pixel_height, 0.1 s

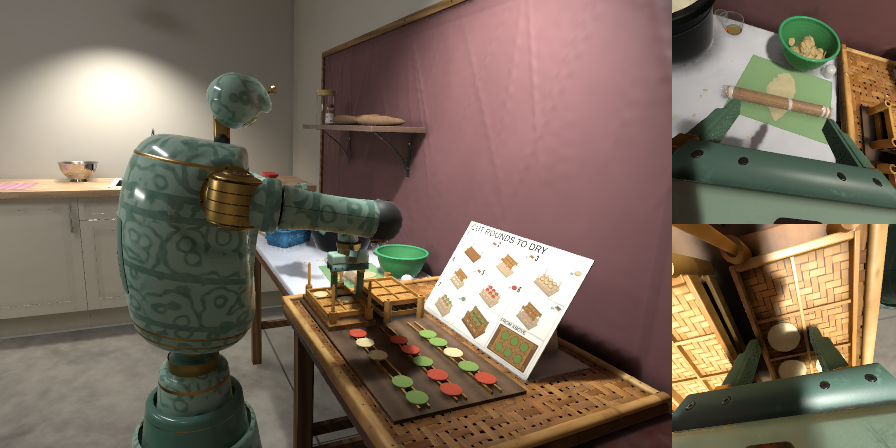R 44 468 1219, 0 100 -2, -94 -1 -35, 66. L -61 360 1586, 70 64 31, 40 1 -92, 110. Base. Camera 563, 1 21 98, 100 -3 0

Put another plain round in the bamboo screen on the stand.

R346284119 B500500500
